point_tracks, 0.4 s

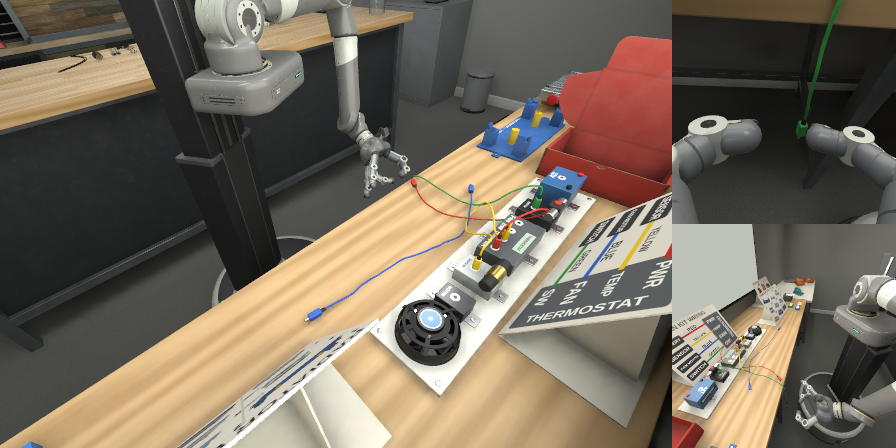R 212 -153 1069, 57 79 -24, -78 43 -46, 34, tips 0 -30 158, 30 125 157, 0 27 160, -30 123 159. Base. Camera 1356, -5 -74 -67
0: (375.7, 152.6, 1.097)
1: (402.1, 175.5, 1.081)
2: (391.4, 181.1, 1.056)
3: (0.000, -0.030, 0.158)
4: (0.030, 0.125, 0.157)
5: (0.000, 0.027, 0.160)
6: (-0.030, 0.123, 0.159)
base: (0.000, 0.000, 0.000)

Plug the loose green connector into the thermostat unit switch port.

0: (376.8, 174.9, 1.124)
1: (400.1, 200.0, 1.108)
2: (388.6, 205.2, 1.086)
3: (0.000, -0.029, 0.158)
6: (-0.030, 0.125, 0.156)
